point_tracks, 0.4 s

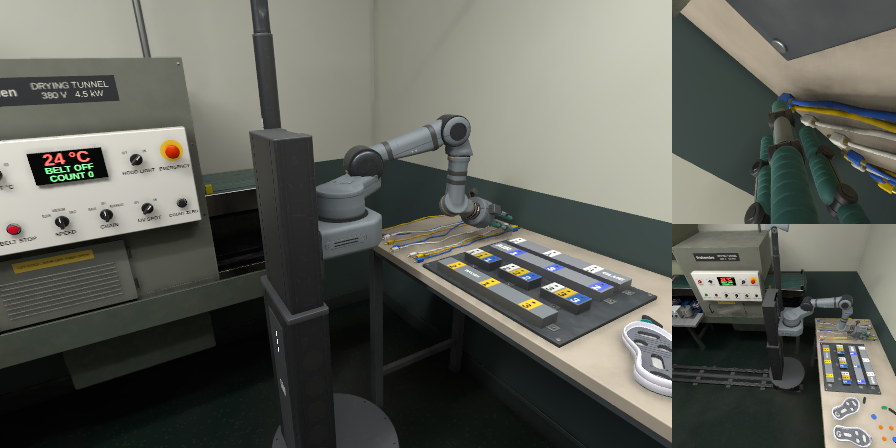R 626 -3 1366, 82 22 53, -36 91 19, 30. Base. Camera 1385, -5 -94 -34
0: (485.1, 214.9, 1.302)
1: (507.8, 216.1, 1.361)
2: (501.6, 228.5, 1.370)
base: (0.000, 0.000, 0.000)

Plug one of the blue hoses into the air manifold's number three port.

0: (489.8, 217.5, 1.313)
1: (512.7, 219.3, 1.369)
2: (506.8, 230.9, 1.379)
